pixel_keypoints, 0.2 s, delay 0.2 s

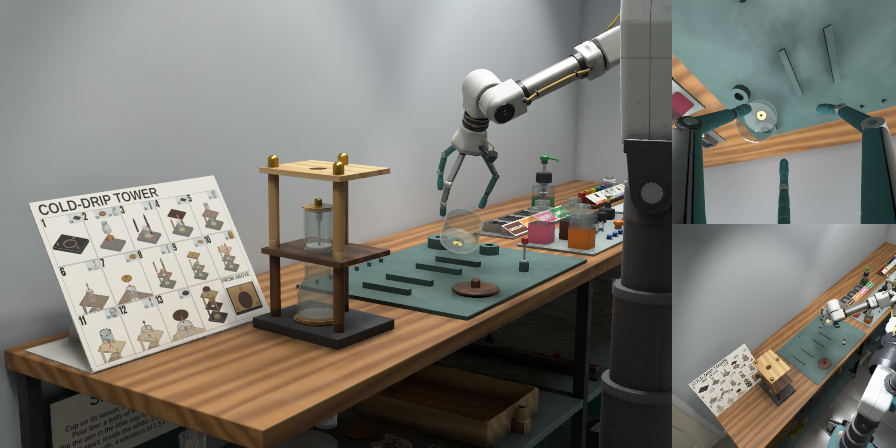R 282 -55 2209, -14 81 57, -99 -14 -5, 112, tips 0 -63 200, 54 31 200, -54 31 199. Base. Camera 518, 0 -98 -19

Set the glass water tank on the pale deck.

R642420531655484533605473532t500500500i500501500m500500500 B500500500
